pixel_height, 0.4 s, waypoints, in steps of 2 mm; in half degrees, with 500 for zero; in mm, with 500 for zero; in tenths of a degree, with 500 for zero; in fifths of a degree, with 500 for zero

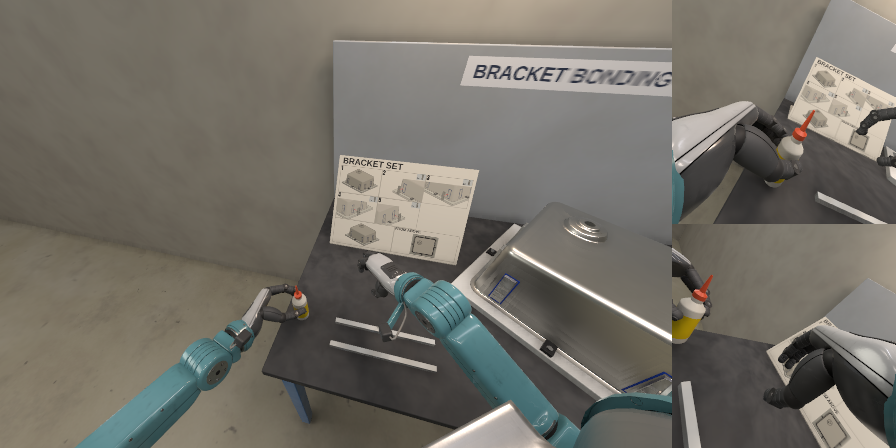R 82 496 346, -16 92 36, -39 -39 83, 46, tips 15 17 124, 21 78 126, 4 77 125. L -92 543 314, 88 38 28, 29 4 -96, 30, tips 15 -23 125, 21 -67 125, 4 -68 125. Base. Head -20 42. Camera 1400, 0 67 74, 100 0 0

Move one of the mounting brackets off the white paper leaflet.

R369279452500500500499t500500500i500500500 L298302426500500500485t500491498i501504499m500504499 B500500500
